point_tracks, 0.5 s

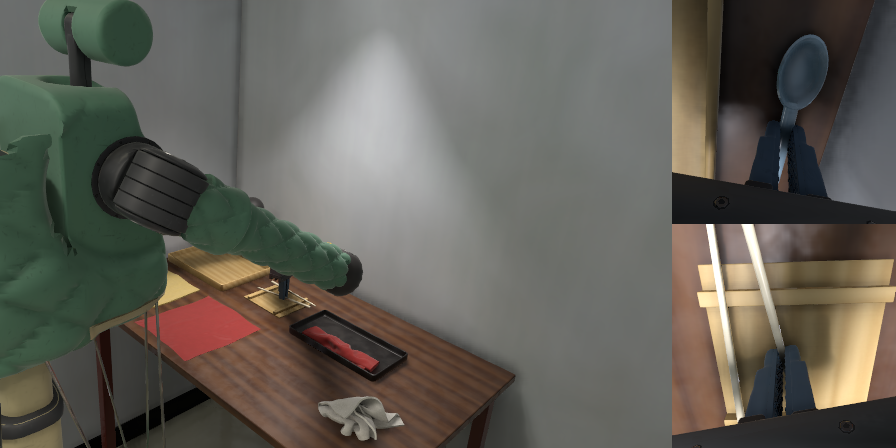R -179 241 1956, -9 93 35, -52 26 -82, 5. L -293 120 2262, 9 85 52, 69 -43 58, 9. Base. Camera 957, 9 -93 -35
0: (284.4, 261.8, 1.914)
1: (284.5, 292.6, 1.966)
2: (280.2, 295.2, 1.946)
10: (255.3, 227.7, 2.199)
11: (263.1, 251.8, 2.270)
12: (257.5, 255.2, 2.253)
base: (0.000, 0.000, 0.000)

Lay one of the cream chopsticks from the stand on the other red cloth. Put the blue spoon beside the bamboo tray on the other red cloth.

0: (284.1, 256.1, 1.905)
1: (284.3, 287.2, 1.957)
2: (279.8, 289.9, 1.936)
10: (253.8, 221.6, 2.183)
11: (261.4, 246.2, 2.254)
12: (256.2, 249.4, 2.238)
